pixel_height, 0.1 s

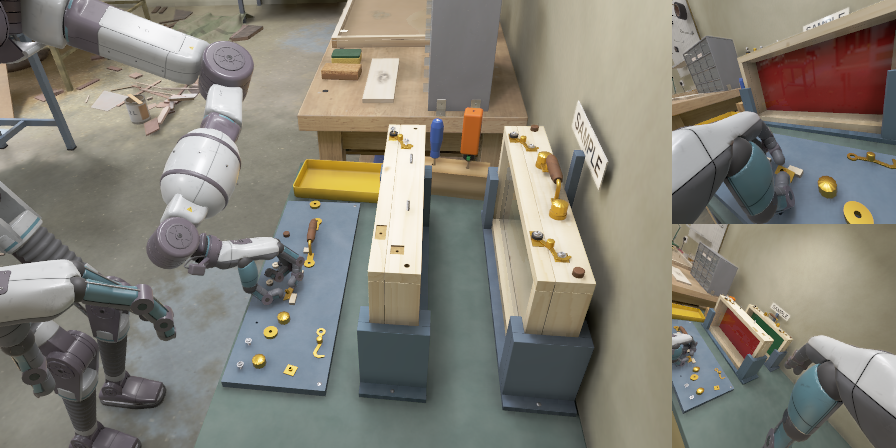R -281 437 360, 27 96 11, 90 -29 33, 119, tips 21 -14 152, 30 130 154, 6 130 155. L -150 773 769, 45 88 -17, -76 27 -59, 3, tips 24 -41 134, 27 -76 136, 9 -54 93. Base. Camera 783, -4 62 79, 100 6 0

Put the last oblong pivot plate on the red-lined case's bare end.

R099348346t500500500 L287290009500500499499t500500500i500501500m500500499 B500500500
